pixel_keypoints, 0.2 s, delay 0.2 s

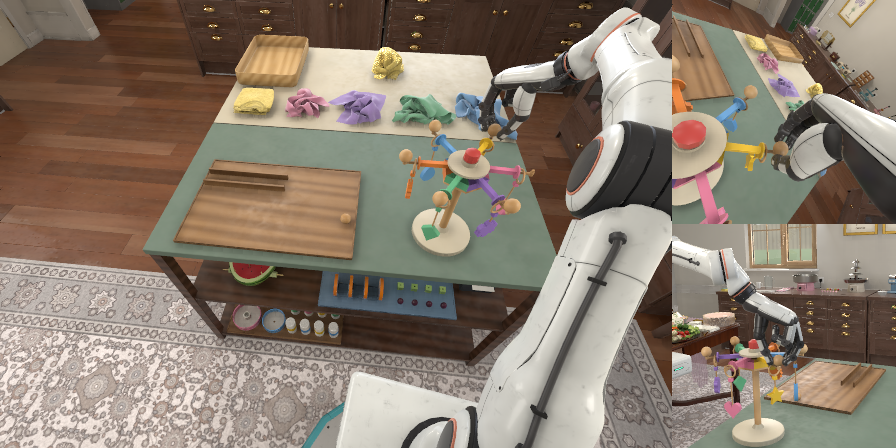R 408 -245 843, 0 61 80, -47 -70 53, 20, tips 21 44 177, 34 87 178, 8 85 178, -14 61 79, -31 59 72. Base. Camera 1588, 0 -61 -79

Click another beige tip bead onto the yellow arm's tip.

R678290502664364499651349504t500498500i500502500m500502500r499500500l501499501 B500500500
